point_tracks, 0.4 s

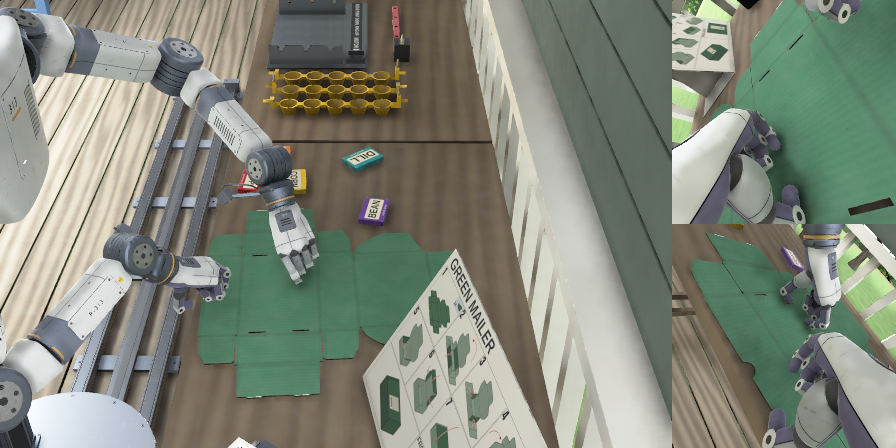R -247 147 1683, 12 76 64, 83 -42 35, 28, tips 16 17 107, 16 77 107, 6 44 75, -10 40 66, -22 39 60. L -80 97 1784, 22 76 61, -21 -57 79, 28, tips 16 -17 107, 16 -75 107, 6 -43 74, -10 -40 66, -21 -39 59. Base. Camera 1135, -1 -81 -59
0: (190.3, 253.9, 1.606)
1: (192.9, 306.6, 1.675)
2: (215.6, 295.0, 1.692)
3: (0.016, 0.017, 0.107)
4: (0.016, 0.077, 0.107)
5: (0.006, 0.044, 0.075)
6: (-0.010, 0.040, 0.066)
7: (-0.022, 0.039, 0.060)
10: (279.3, 226.2, 1.711)
11: (293.0, 264.3, 1.803)
12: (297.2, 279.0, 1.765)
13: (0.016, -0.017, 0.107)
14: (0.016, -0.075, 0.107)
15: (0.006, -0.043, 0.074)
16: (-0.010, -0.040, 0.066)
17: (-0.021, -0.039, 0.059)
base: (0.000, 0.000, 0.000)

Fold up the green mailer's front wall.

0: (193.9, 263.6, 1.621)
1: (196.4, 315.0, 1.690)
2: (218.8, 303.5, 1.706)
3: (0.016, 0.017, 0.106)
4: (0.015, 0.077, 0.108)
6: (-0.010, 0.040, 0.067)
7: (-0.021, 0.040, 0.059)
10: (280.1, 232.2, 1.721)
11: (293.1, 269.2, 1.814)
12: (297.5, 284.9, 1.775)
13: (0.017, -0.016, 0.107)
14: (0.015, -0.080, 0.110)
17: (-0.021, -0.039, 0.060)
